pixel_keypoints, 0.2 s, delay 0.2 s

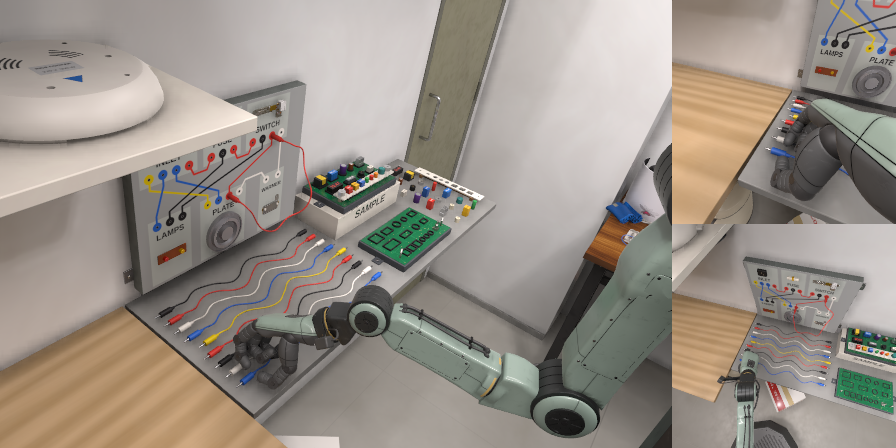R -155 279 955, -49 85 19, -76 -52 38, 9, tips 22 36 129, 23 76 131, 8 53 89, -13 48 79. Base. Camera 790, 13 -82 -55

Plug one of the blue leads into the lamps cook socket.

R448657498428748494414730498t500499500i500500500m500500499r500500500 B500500500
